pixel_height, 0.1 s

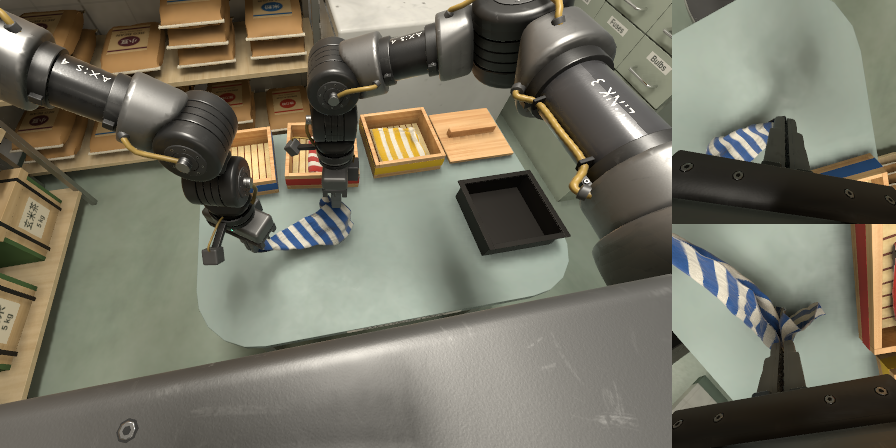R 1 571 381, 2 99 -12, 3 12 99, 3. L -165 556 265, 0 100 0, -90 0 43, 2. Camera 686, 0 87 49, 100 0 0

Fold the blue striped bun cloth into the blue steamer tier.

R337194134506507500502 L249235145500503500498
